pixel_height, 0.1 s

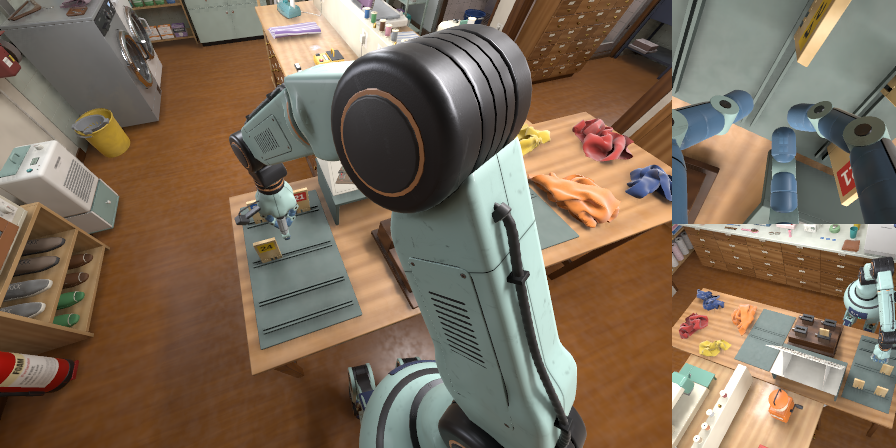R -137 548 364, 2 100 -2, -31 3 95, 21, tips 0 -33 147, 10 6 146, -10 6 146. Base. Camera 715, 0 83 56, 100 0 0

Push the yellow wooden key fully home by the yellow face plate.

R267229157501500501499t500500499i500500500m500500499
